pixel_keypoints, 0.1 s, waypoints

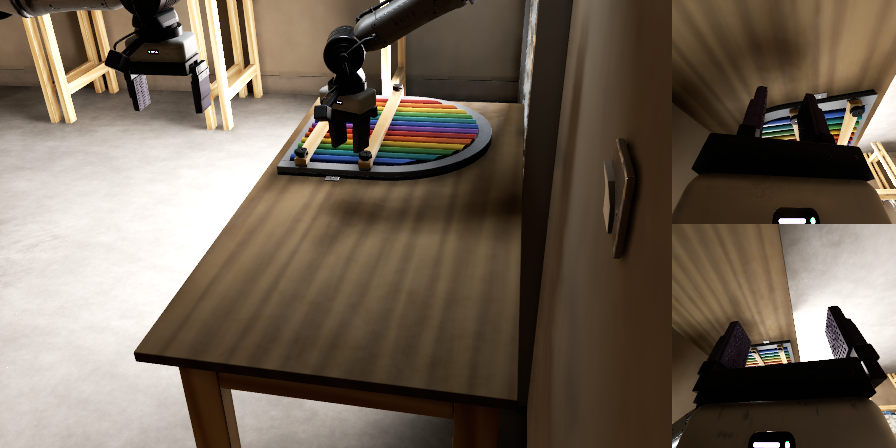R -258 -193 1094, 6 86 50, -97 -7 23, 94. L 26 -156 1309, 6 86 51, -80 -27 54, 40. Base. Camera 669, -6 -86 -50

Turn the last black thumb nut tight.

R322201500 L508286488497375488524383489 B499500500
